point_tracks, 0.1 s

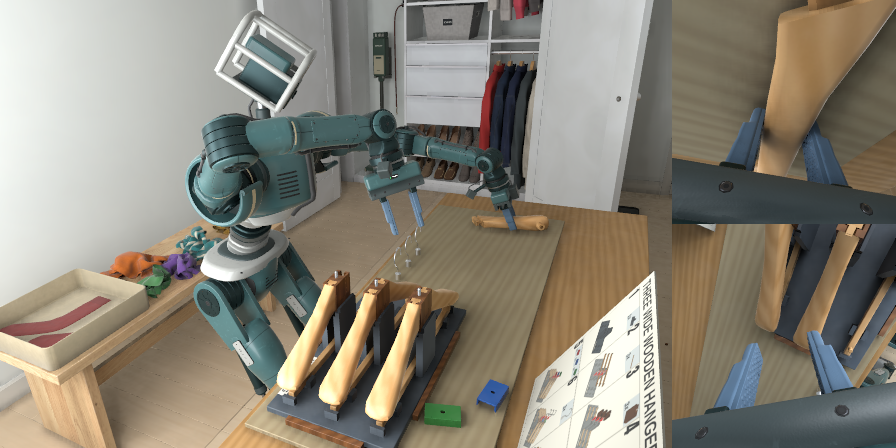R 146 1 1074, 31 93 19, -95 31 2, 44. L 533 -4 1574, 42 87 27, 35 -43 83, 35. Base. Camera 678, -6 -92 -40
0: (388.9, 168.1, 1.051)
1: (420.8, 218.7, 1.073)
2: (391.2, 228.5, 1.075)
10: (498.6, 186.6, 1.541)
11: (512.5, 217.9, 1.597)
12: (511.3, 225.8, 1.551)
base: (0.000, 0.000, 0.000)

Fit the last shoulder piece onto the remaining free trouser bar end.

0: (388.0, 163.4, 1.062)
1: (421.9, 212.1, 1.083)
2: (393.4, 223.5, 1.080)
10: (498.8, 181.5, 1.534)
11: (512.4, 213.7, 1.587)
12: (511.5, 220.6, 1.546)
